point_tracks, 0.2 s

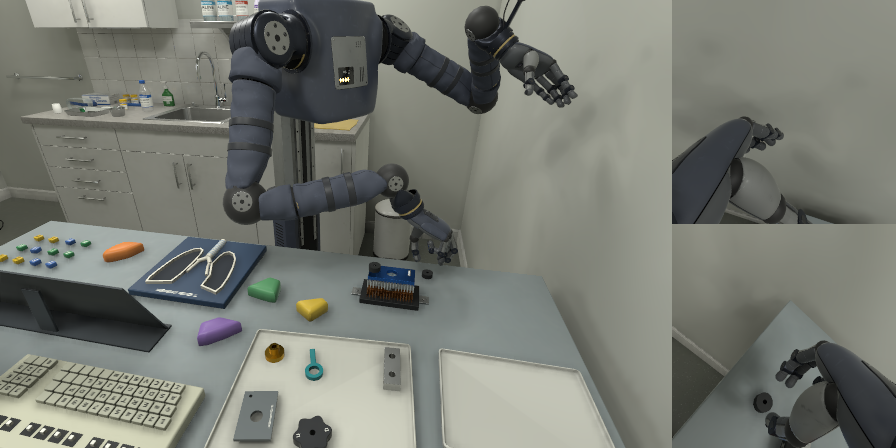R 223 79 874, -1 89 46, 99 6 -10, 38, tips 15 20 124, 24 73 125, 6 74 125, -10 41 66, -21 39 60. L 462 -283 789, 13 93 -34, -95 2 -32, 96, tips 15 12 123, 21 -106 124, 4 -106 125, -13 -107 122, -28 -104 102. Base. Camera 535, 0 -89 -46
0: (435.0, 210.9, 0.819)
1: (416.0, 255.5, 0.877)
2: (440.9, 257.0, 0.871)
3: (0.015, 0.020, 0.124)
4: (0.024, 0.073, 0.125)
5: (0.006, 0.074, 0.125)
6: (-0.010, 0.041, 0.066)
7: (-0.021, 0.039, 0.060)
10: (531.5, 49.2, 0.830)
11: (528.0, 89.3, 0.771)
12: (569.1, 94.4, 0.807)
13: (0.015, 0.012, 0.123)
14: (0.021, -0.106, 0.124)
15: (0.004, -0.106, 0.125)
16: (-0.013, -0.107, 0.122)
17: (-0.028, -0.104, 0.102)
base: (0.000, 0.000, 0.000)

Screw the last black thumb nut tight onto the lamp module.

0: (435.2, 211.2, 0.820)
1: (416.3, 255.6, 0.878)
2: (441.1, 257.2, 0.872)
3: (0.015, 0.021, 0.124)
5: (0.006, 0.073, 0.125)
10: (531.5, 49.3, 0.831)
11: (528.0, 89.2, 0.772)
12: (569.0, 94.4, 0.808)
